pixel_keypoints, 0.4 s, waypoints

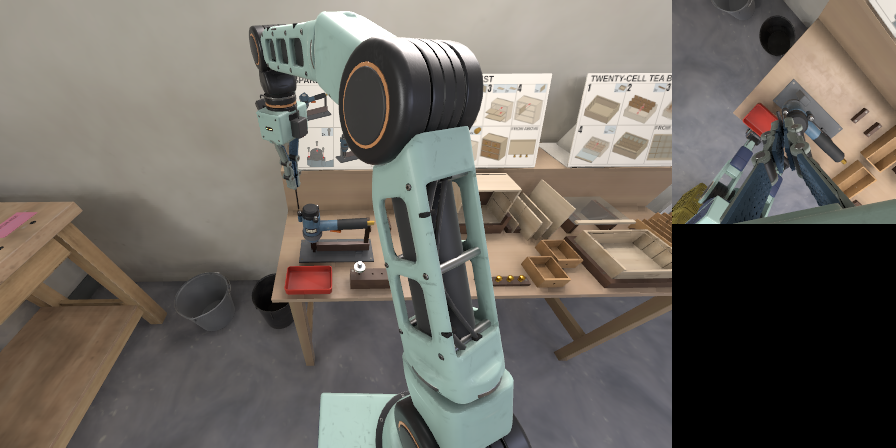R -112 -113 625, 0 72 69, 50 -60 62, 3. Base. Camera 1472, 0 -72 -70

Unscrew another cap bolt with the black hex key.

R451371509456439511459435504 B500500500
